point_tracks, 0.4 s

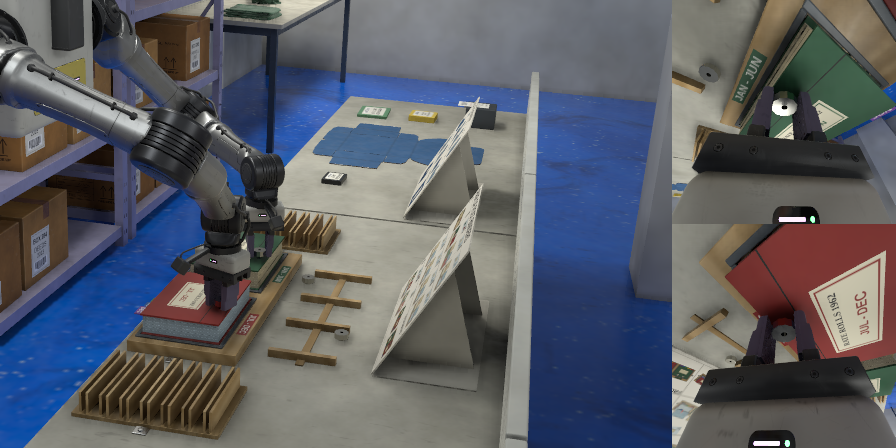R -217 143 1897, -6 94 33, -85 -22 48, 26. L -165 54 2149, -6 94 33, -98 1 -21, 27. Base. Camera 862, 6 -94 -33
0: (221.9, 239.2, 1.857)
1: (230.1, 301.7, 1.886)
2: (210.8, 295.3, 1.908)
10: (260.5, 195.0, 2.110)
11: (247.5, 248.4, 2.144)
12: (269.2, 248.1, 2.154)
base: (0.000, 0.000, 0.000)

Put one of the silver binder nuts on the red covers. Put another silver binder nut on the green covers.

0: (221.8, 240.2, 1.858)
1: (224.5, 300.8, 1.893)
2: (216.2, 298.0, 1.903)
10: (260.4, 195.9, 2.110)
11: (253.7, 249.2, 2.147)
12: (263.0, 249.0, 2.152)
